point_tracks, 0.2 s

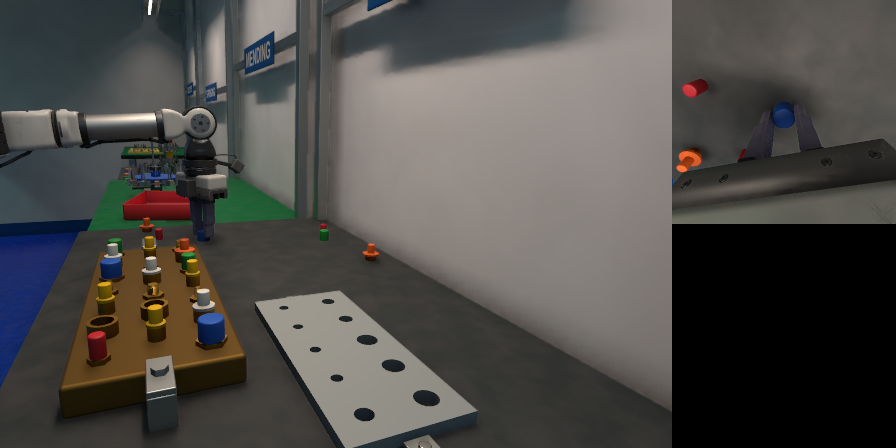R -283 13 936, -2 97 23, 81 15 -57, 26. Base. Camera 256, 3 -97 -23
0: (199.6, 173.1, 0.909)
1: (195.5, 227.5, 0.949)
2: (209.3, 231.0, 0.923)
base: (0.000, 0.000, 0.000)

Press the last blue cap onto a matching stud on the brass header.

0: (199.6, 173.1, 0.908)
1: (199.3, 228.5, 0.942)
2: (205.3, 230.0, 0.930)
